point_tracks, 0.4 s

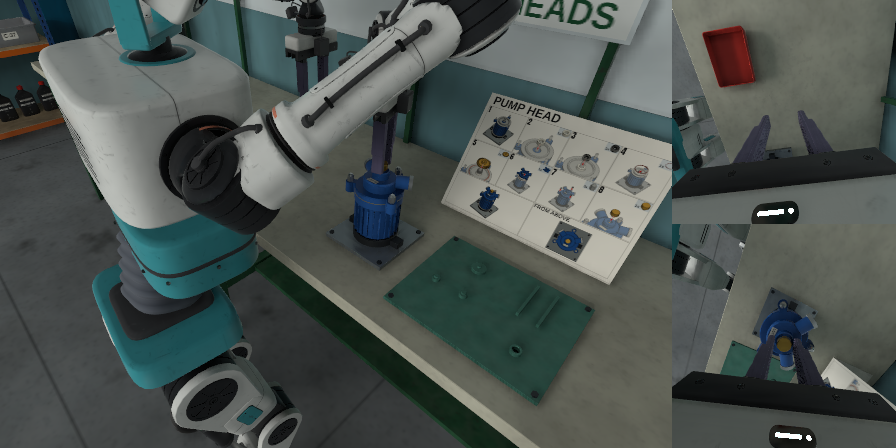R 97 -130 848, -1 78 63, 46 -56 69, 35. L -58 -321 1046, -1 78 63, 71 -44 55, 52. Base. Camera 625, 1 -78 -63
0: (385.8, 107.3, 0.772)
1: (375.8, 167.7, 0.829)
2: (385.5, 156.0, 0.867)
10: (311.2, 51.6, 0.971)
11: (322.7, 96.1, 1.066)
12: (302.3, 103.6, 1.026)
base: (0.000, 0.000, 0.000)

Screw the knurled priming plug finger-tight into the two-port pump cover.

0: (386.7, 96.8, 0.756)
1: (376.4, 159.1, 0.813)
2: (386.3, 147.6, 0.851)
10: (311.2, 51.6, 0.971)
11: (322.6, 96.1, 1.066)
12: (302.3, 103.6, 1.026)
